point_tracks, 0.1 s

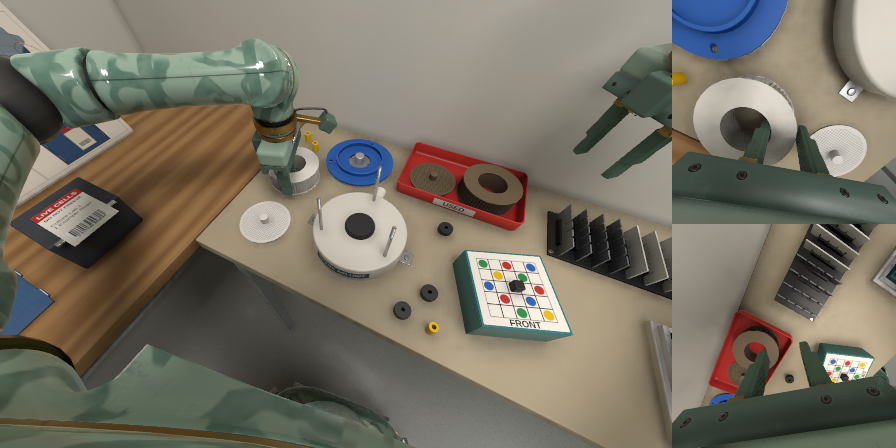R 379 -96 355, -1 56 83, 26 80 -54, 42. L -97 -88 517, 0 56 83, -12 82 -55, 34. Base. Head 17 56. Camera 406, 0 -56 -83
0: (703.9, 65.1, 0.255)
1: (582.5, 142.5, 0.371)
2: (618.5, 170.9, 0.338)
10: (277.3, 130.9, 0.418)
11: (285.4, 190.3, 0.502)
12: (291.1, 171.5, 0.532)
base: (0.000, 0.000, 0.000)
head: (0.302, 0.972)

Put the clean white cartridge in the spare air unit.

0: (703.7, 65.2, 0.255)
1: (582.4, 142.6, 0.371)
2: (618.4, 171.0, 0.338)
10: (277.6, 131.3, 0.418)
11: (286.2, 188.6, 0.506)
12: (290.8, 173.7, 0.529)
